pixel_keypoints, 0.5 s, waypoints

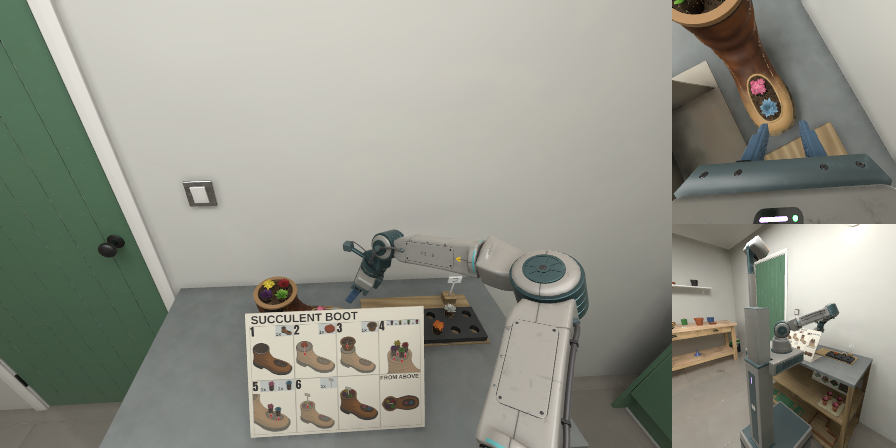R 50 207 906, -38 69 61, 33 -52 79, 43. Base. Camera 822, 0 -84 -55

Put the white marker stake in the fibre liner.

R568553501542593519555574513 B500500500
